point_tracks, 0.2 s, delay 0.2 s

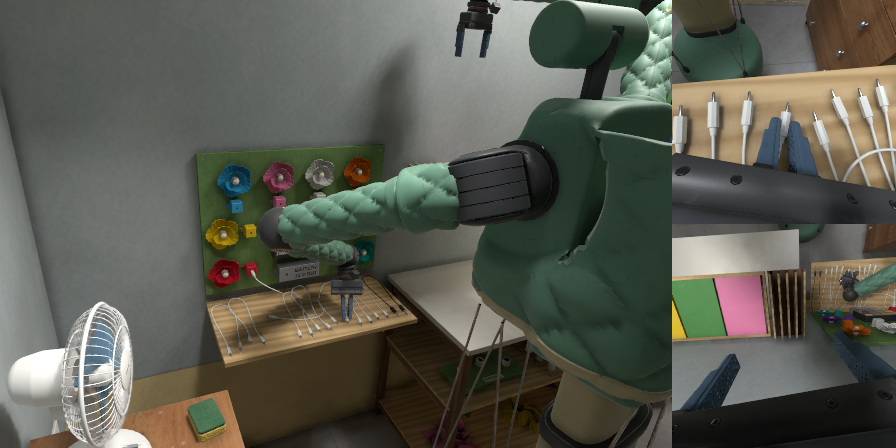R 445 -562 1475, -5 92 38, -83 17 -53, 110. L 38 318 1555, -1 97 -25, -100 -3 -8, 10. Base. Camera 906, 5 -92 -38
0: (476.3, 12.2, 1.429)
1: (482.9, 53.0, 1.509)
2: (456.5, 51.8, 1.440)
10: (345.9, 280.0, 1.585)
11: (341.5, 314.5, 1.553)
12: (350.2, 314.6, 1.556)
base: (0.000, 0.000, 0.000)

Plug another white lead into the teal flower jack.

0: (476.4, 12.1, 1.428)
1: (483.0, 52.9, 1.509)
2: (456.5, 51.7, 1.440)
10: (354.2, 267.7, 1.556)
11: (345.6, 301.4, 1.553)
12: (351.3, 302.5, 1.548)
